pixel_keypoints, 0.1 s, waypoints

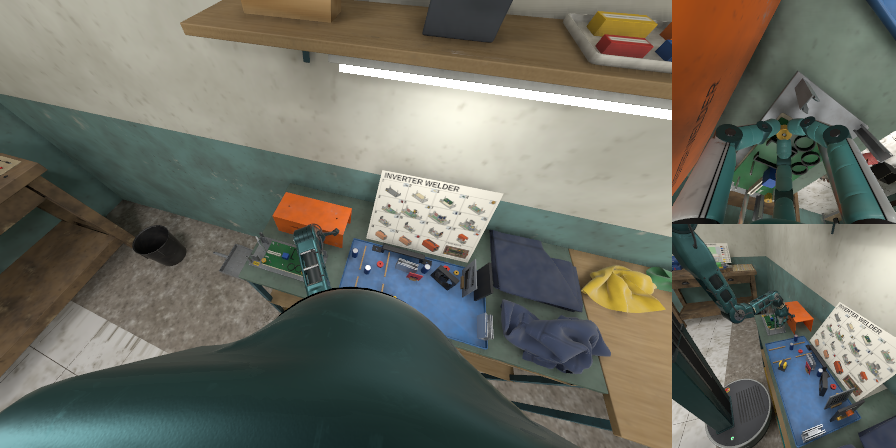R -98 116 897, -10 57 82, -19 79 -57, 13, tips 0 -14 151, 12 7 151, -14 8 152. Base. Camera 858, 0 -54 -84

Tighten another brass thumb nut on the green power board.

R475520497476538495474545504t500499500i500500500m501499499 B500500500
